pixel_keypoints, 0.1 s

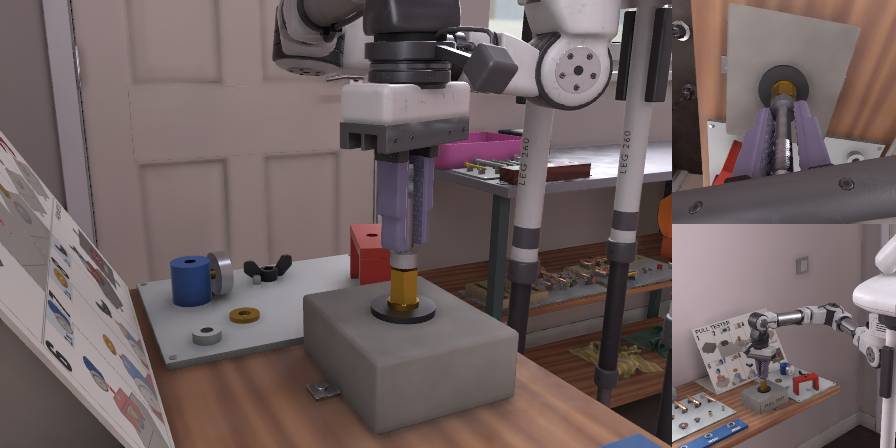R 58 6 496, 1 97 26, -68 19 -70, 19. Camera 256, 0 -97 -25

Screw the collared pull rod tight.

R571290501571501509564519491
